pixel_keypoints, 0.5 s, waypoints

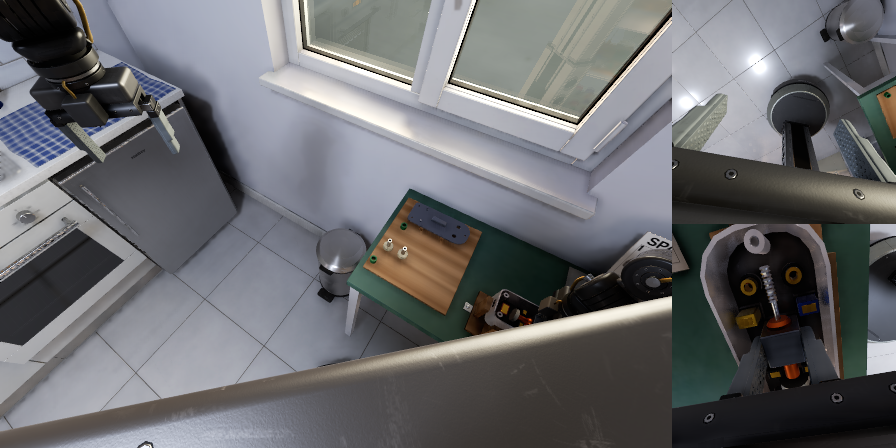R 492 247 672, 0 55 84, -55 70 -46, 35. L -334 -124 462, 0 55 84, 98 -15 10, 110. Base. Camera 799, 0 -55 -84

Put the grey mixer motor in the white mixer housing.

R735630505702639501698663508 L245282501 B500500500
